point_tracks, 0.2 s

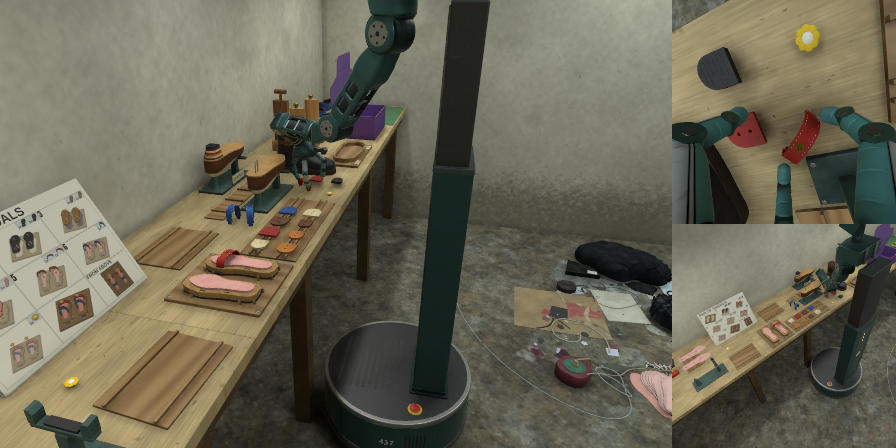R -102 -176 1793, 13 86 49, -89 31 -33, 95, tips 0 -56 153, 48 28 152, -48 28 152. Base. Camera 1465, 0 -90 -44
0: (303.4, 147.4, 1.735)
1: (321.9, 172.8, 1.812)
2: (294.6, 181.3, 1.774)
3: (0.000, -0.056, 0.153)
4: (0.048, 0.028, 0.152)
5: (-0.048, 0.028, 0.152)
base: (0.000, 0.000, 0.000)

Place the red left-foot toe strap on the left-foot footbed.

0: (303.5, 148.7, 1.737)
1: (321.9, 174.1, 1.814)
2: (294.6, 182.6, 1.776)
5: (-0.049, 0.028, 0.152)
